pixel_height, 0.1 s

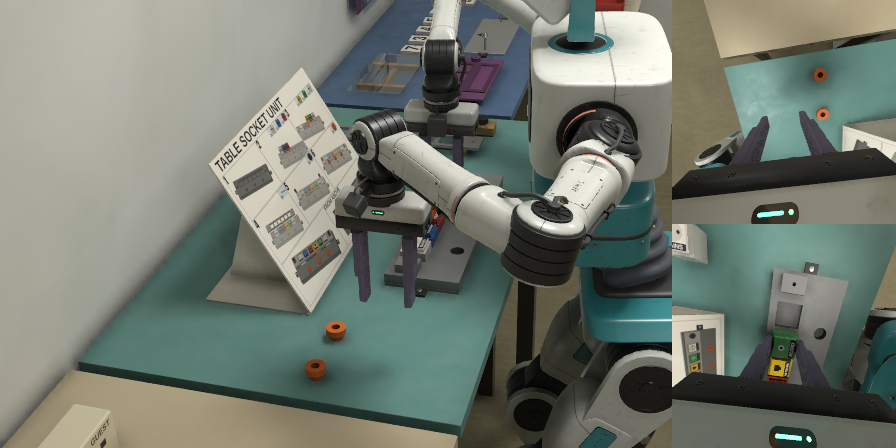R 143 910 1725, 0 100 0, 95 0 -31, 44. L 21 842 1264, 0 100 0, -95 0 32, 57. Base. Camera 965, -3 49 87, 100 7 0

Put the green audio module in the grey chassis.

R441187051500500500490 B500500500
